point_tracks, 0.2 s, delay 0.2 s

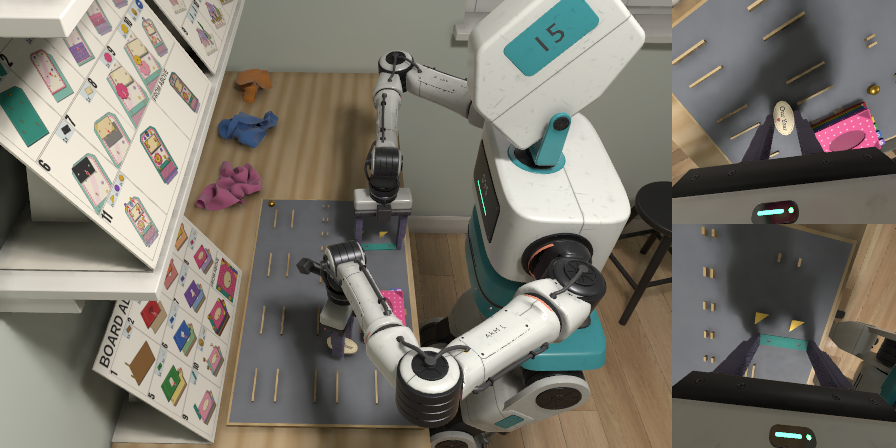R 105 49 1420, -1 70 71, 100 -3 4, 87. L 13 245 1199, -1 71 71, 36 -66 66, 37. Base. Camera 1863, 1 -70 -71
0: (380.8, 207.9, 1.335)
1: (356.0, 243.7, 1.418)
2: (399.3, 242.5, 1.422)
10: (342.3, 306.2, 1.114)
11: (345.9, 330.3, 1.218)
12: (336.4, 352.0, 1.180)
base: (0.000, 0.000, 0.000)

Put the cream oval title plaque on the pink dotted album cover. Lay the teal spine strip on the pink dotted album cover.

0: (380.9, 207.8, 1.335)
1: (357.9, 243.5, 1.418)
2: (397.3, 242.5, 1.422)
10: (352.6, 288.1, 1.102)
11: (350.0, 314.8, 1.204)
12: (351.3, 334.6, 1.170)
